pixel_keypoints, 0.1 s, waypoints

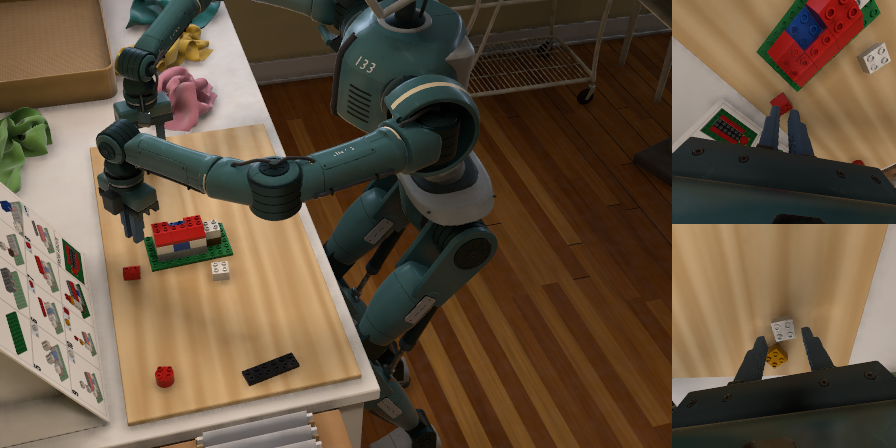R -402 -160 1952, -2 75 66, -89 28 -35, 47. L -374 17 1689, -2 76 65, 76 43 -48, 13. Base. Camera 2035, 3 -75 -66

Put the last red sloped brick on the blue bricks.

R306317500 L286451497297534496291518499 B501500500
